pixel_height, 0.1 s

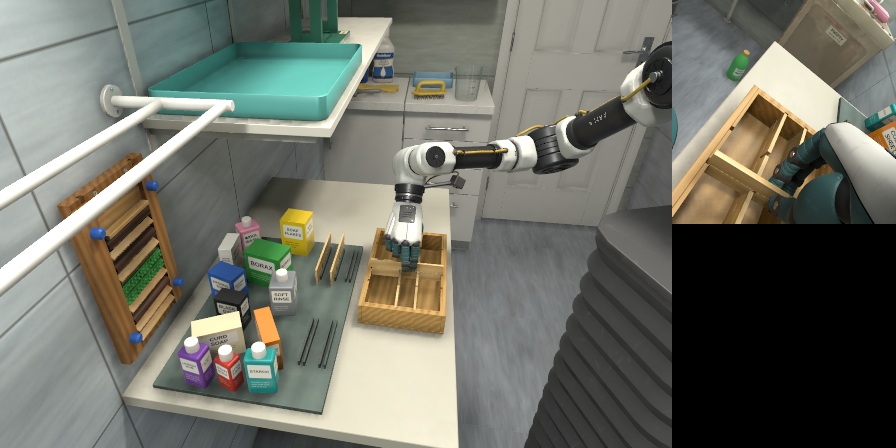R 151 620 807, 0 100 0, -22 0 -98, 0, tips 15 40 124, 23 55 126, 7 56 125, -10 43 56, -22 41 51. Base. Camera 696, -1 54 84, 100 2 0

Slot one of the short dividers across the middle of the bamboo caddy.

R408264072498502500499t503515495i498491497m499493497r500499500l500500500
